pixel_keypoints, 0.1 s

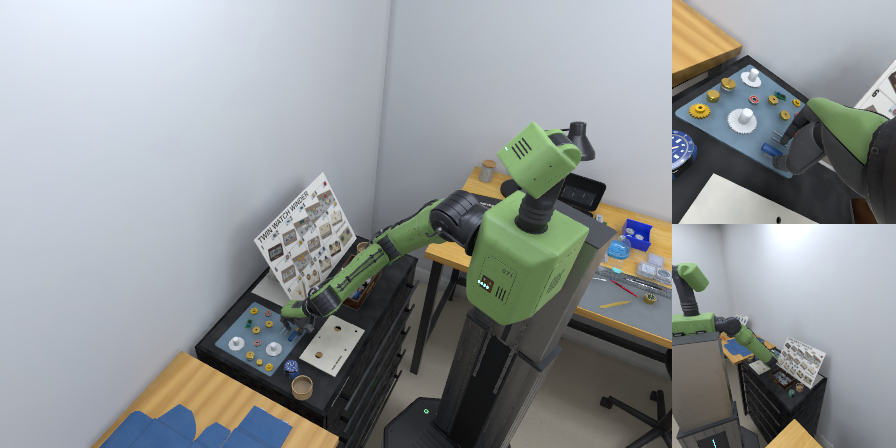R -131 329 1496, -3 75 67, -86 -36 37, 11, tips 15 28 125, 15 65 125, 7 44 74, -10 40 66. Base. Camera 2147, 2 -76 -66

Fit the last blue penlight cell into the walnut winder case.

R456625507462664504452657507t500500500i499500500m500500499r500500500 B500500500
